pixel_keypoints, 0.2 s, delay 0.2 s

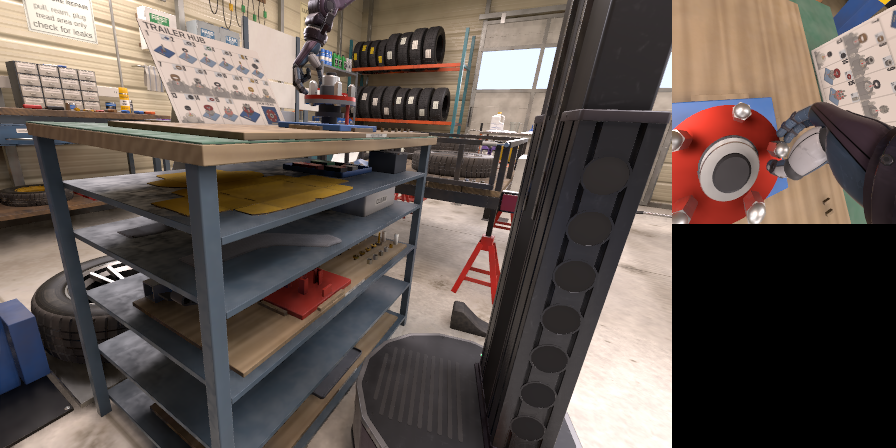R -65 -381 883, 33 88 34, -93 36 -3, 32, tips 12 17 104, 20 61 105, 5 62 105, -8 34 55, -18 33 49. Base. Camera 891, 5 -95 -30

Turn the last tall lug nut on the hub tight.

R469223460480292515473299483t501505500i500496500m500495500r500500500l500500500 B500500500
